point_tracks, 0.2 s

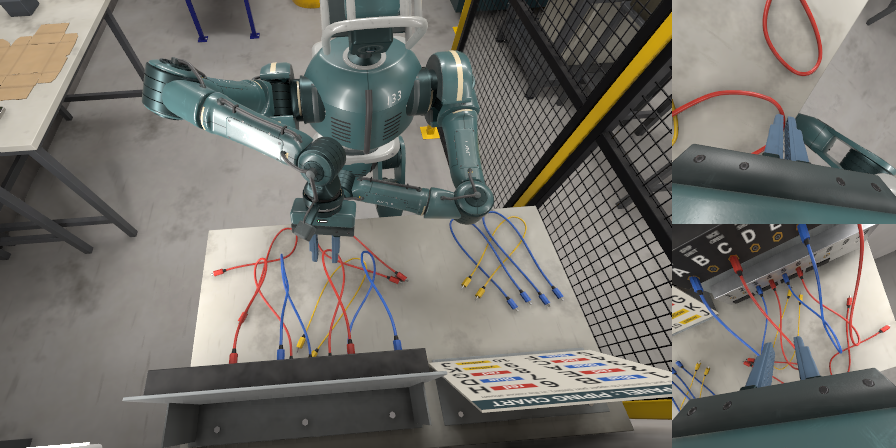R -21 61 654, 0 76 64, -100 -6 7, 28. L -47 -4 980, -29 42 86, -40 -87 29, 5. Base. Camera 887, -2 -49 -87
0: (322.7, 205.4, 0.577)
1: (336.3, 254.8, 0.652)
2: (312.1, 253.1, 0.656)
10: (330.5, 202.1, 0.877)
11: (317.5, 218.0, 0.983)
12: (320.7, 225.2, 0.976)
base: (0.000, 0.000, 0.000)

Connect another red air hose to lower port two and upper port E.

0: (323.0, 205.4, 0.577)
1: (336.5, 254.8, 0.652)
2: (312.3, 253.1, 0.656)
10: (347.3, 203.6, 0.867)
11: (333.4, 218.7, 0.976)
12: (335.3, 224.8, 0.969)
